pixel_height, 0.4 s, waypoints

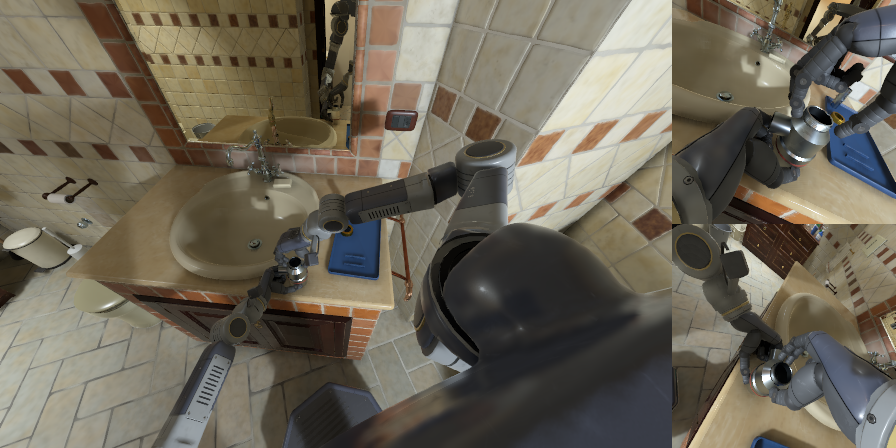R -118 560 349, 1 100 -1, -98 1 17, 44, tips 15 17 124, 24 77 125, 6 76 125, -10 40 66, -21 39 58. L -131 643 348, 77 50 40, 46 0 -89, 33, tips 15 -13 124, 15 -77 125, 7 -45 63, -10 -43 56, -22 -42 51. Base. Head -35 48. Camera 670, 0 75 67, 100 0 0

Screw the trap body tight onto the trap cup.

R294261112500451501501t500500500i500500500m500500500r500500499l500500500 L294276028500500500485t504468493i504531491m500500500r500500500l500500500 B500500500
